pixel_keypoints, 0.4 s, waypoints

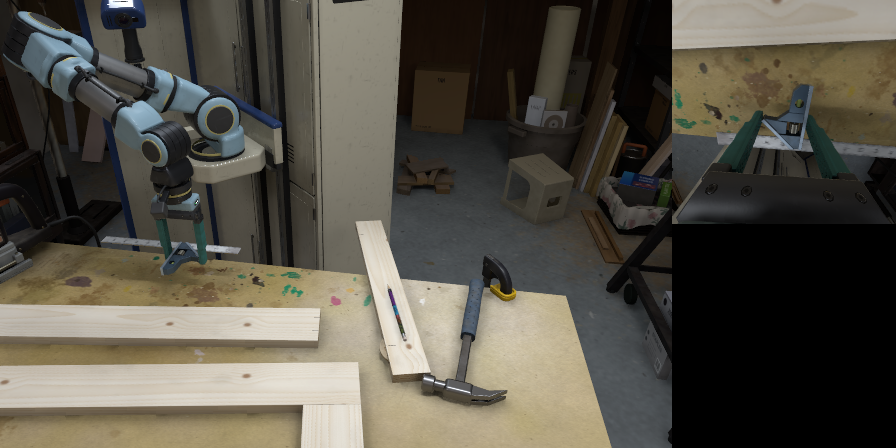R -306 66 1091, 1 86 51, -99 -7 14, 61. Camera 672, 0 -86 -50

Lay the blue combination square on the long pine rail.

R328513405351606397326585423
